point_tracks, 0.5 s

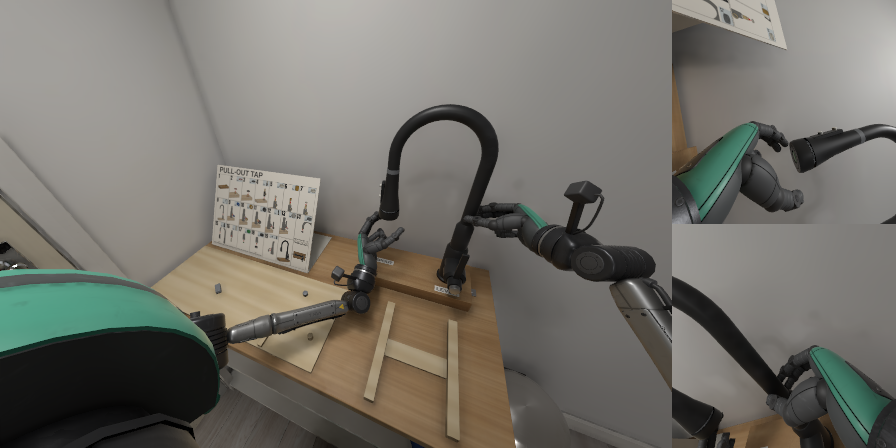R 312 -13 509, -66 -1 75, 66 -49 57, 19, tips 24 29 124, 23 63 125, 4 62 123, -10 43 56, -22 42 51. L 144 -3 597, 74 -66 -10, 38 53 -76, 66, tips 15 -6 125, 24 -87 125, 7 -87 126, -10 -40 66, -22 -39 59. Base. Head 32 31. Camera 1339, -5 -81 -59
0: (544.4, 217.1, 0.418)
1: (469.8, 221.6, 0.498)
2: (475.1, 213.5, 0.520)
3: (0.024, 0.029, 0.124)
4: (0.023, 0.063, 0.125)
5: (0.004, 0.062, 0.123)
6: (-0.010, 0.043, 0.056)
7: (-0.022, 0.042, 0.051)
10: (355.1, 251.3, 0.609)
11: (398.4, 231.0, 0.564)
12: (380.4, 213.9, 0.629)
13: (0.015, -0.006, 0.125)
14: (0.024, -0.087, 0.125)
15: (0.007, -0.087, 0.126)
16: (-0.010, -0.040, 0.066)
17: (-0.022, -0.039, 0.059)
base: (0.000, 0.000, 0.000)
head: (0.566, 0.547)

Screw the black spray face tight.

0: (539.8, 221.7, 0.428)
1: (468.2, 224.1, 0.511)
2: (471.5, 219.2, 0.525)
3: (0.028, 0.071, 0.102)
4: (0.020, 0.042, 0.116)
5: (0.005, 0.041, 0.111)
7: (-0.021, 0.042, 0.051)
10: (349.4, 257.5, 0.583)
11: (394.3, 237.0, 0.539)
12: (376.1, 218.4, 0.603)
17: (-0.021, -0.039, 0.059)
